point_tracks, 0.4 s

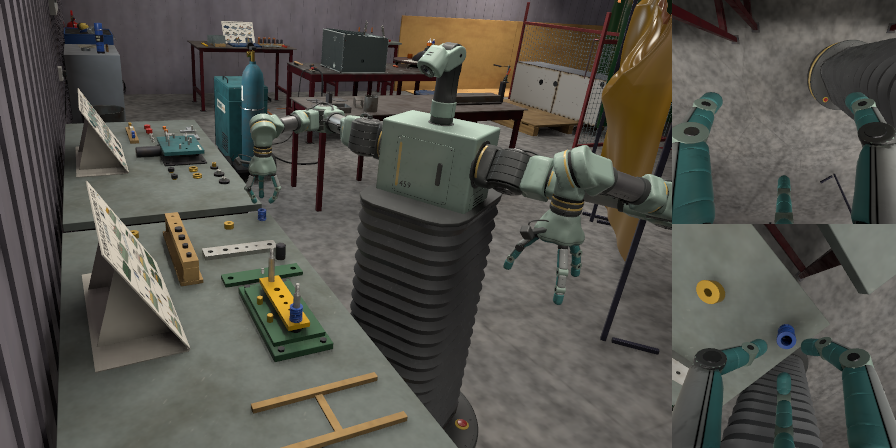R -249 -89 1788, -6 91 41, 75 -23 63, 45, tips 0 -30 147, 27 15 146, -26 15 147. L 441 111 1105, -7 91 41, -81 -29 50, 142, tips 0 82 147, 71 -41 147, -71 -41 147. Base. Camera 753, 7 -91 -41
0: (261.7, 162.6, 1.740)
1: (253.3, 198.5, 1.768)
2: (269.3, 194.8, 1.809)
3: (0.000, -0.030, 0.147)
4: (0.027, 0.015, 0.146)
5: (-0.026, 0.015, 0.147)
10: (560.2, 223.8, 1.056)
11: (508.1, 263.2, 1.146)
12: (587.0, 289.8, 1.064)
13: (0.000, 0.082, 0.147)
14: (0.071, -0.041, 0.147)
15: (-0.071, -0.041, 0.147)
base: (0.000, 0.000, 0.000)

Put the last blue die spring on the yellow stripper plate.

0: (260.9, 167.4, 1.753)
1: (252.5, 202.9, 1.782)
2: (268.4, 199.1, 1.822)
5: (-0.027, 0.015, 0.147)
10: (559.9, 223.7, 1.055)
11: (507.8, 263.2, 1.145)
12: (586.7, 289.7, 1.064)
